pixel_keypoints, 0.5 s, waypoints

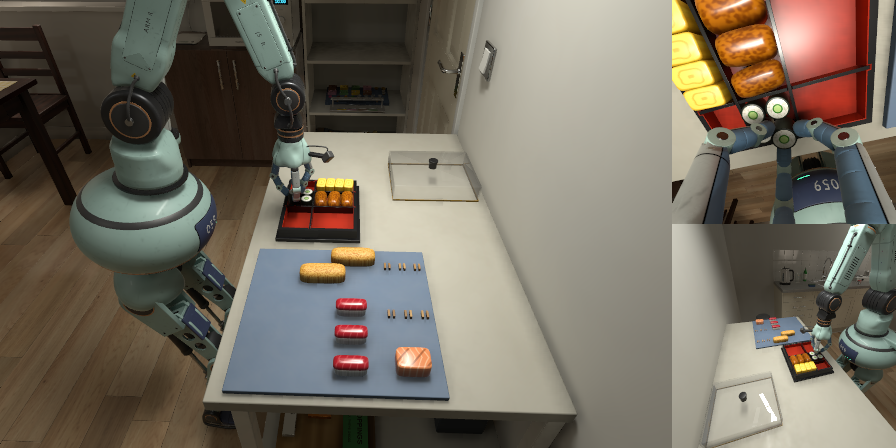R -105 -80 1039, -1 79 62, -73 41 -54, 24, tips 0 -20 146, 18 10 145, -17 10 145. Base. Camera 641, 0 -79 -62

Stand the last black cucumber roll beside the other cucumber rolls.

R455390504462450499453457507t500508497i490494495m510494495 B500500500
